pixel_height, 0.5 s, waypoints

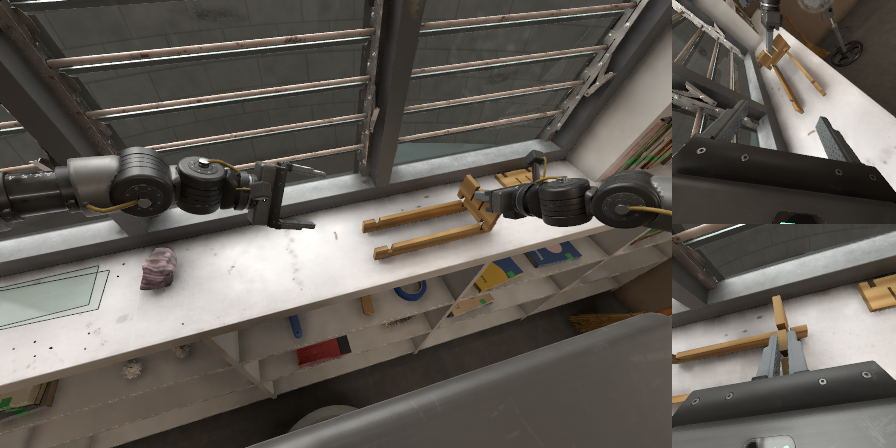R 373 506 504, -20 65 73, 96 0 26, 11. L -46 412 396, 85 45 27, -22 77 -60, 95. Base. Camera 613, 0 78 63, 100 0 0

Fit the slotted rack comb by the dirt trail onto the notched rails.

R480198094500500500489 L312199200 B500500500
